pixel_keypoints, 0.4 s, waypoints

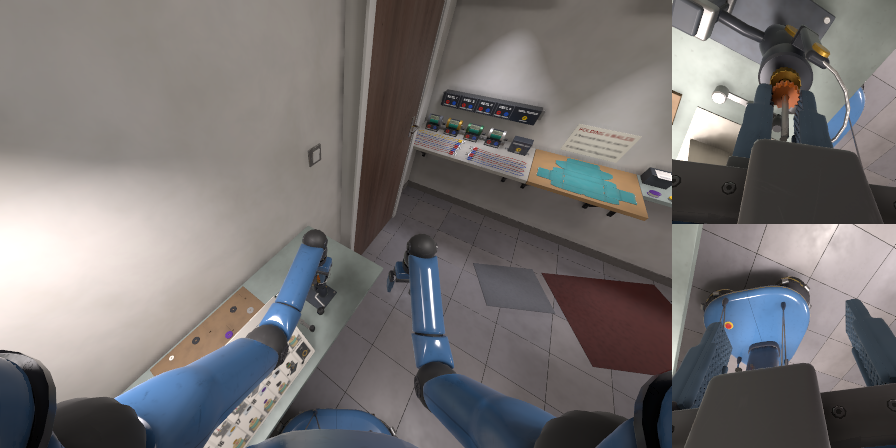R 235 218 798, 0 69 72, 100 2 -2, 94. L -66 207 892, 0 69 73, 96 21 -20, 21. Base. Camera 962, 0 -69 -73

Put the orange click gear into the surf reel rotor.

R575564499 L480552500489582498475577501 B500500500
